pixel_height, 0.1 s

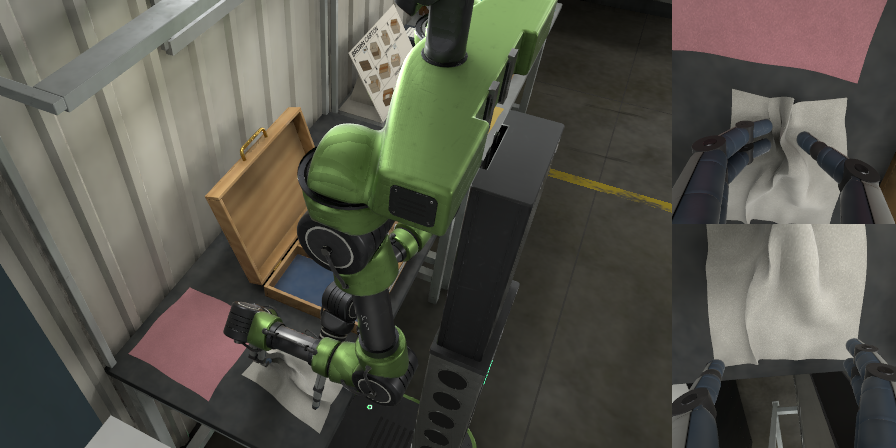R -16 1301 724, 0 100 0, 45 0 89, 126, tips 0 -75 146, 12 74 146, -12 74 147. L -172 1315 806, 0 100 0, 45 0 89, 26, tips 0 23 145, 12 -21 146, -12 -21 146. Base. Camera 1357, 0 73 69, 100 0 0

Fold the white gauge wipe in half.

R329377056500500500499t500501500i500500500m500500500 L268352033500500500499t500501500i500499500m500500500 B500500500
